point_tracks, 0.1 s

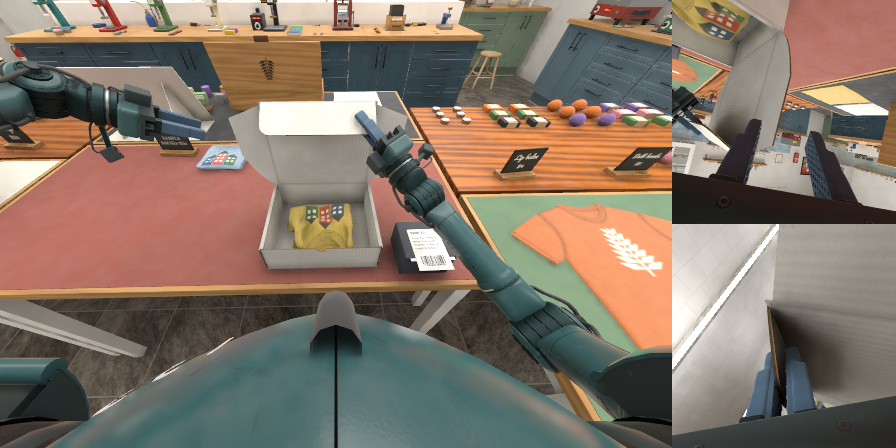R 53 -220 474, -59 -80 12, -4 17 98, 6. L -302 -207 485, 74 -1 67, -51 -65 56, 43. Base. Head 0 49. Camera 502, 0 -66 -75
0: (395.5, 162.6, 0.460)
1: (361.1, 115.1, 0.461)
2: (359.3, 122.9, 0.487)
10: (118.4, 109.2, 0.405)
11: (193.1, 121.8, 0.502)
12: (197.9, 133.8, 0.467)
base: (0.000, 0.000, 0.000)
head: (0.000, 0.851)

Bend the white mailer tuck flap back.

0: (395.4, 162.6, 0.460)
1: (361.2, 114.8, 0.460)
2: (359.2, 123.1, 0.488)
10: (118.6, 109.2, 0.405)
11: (193.3, 121.8, 0.503)
12: (198.0, 133.7, 0.468)
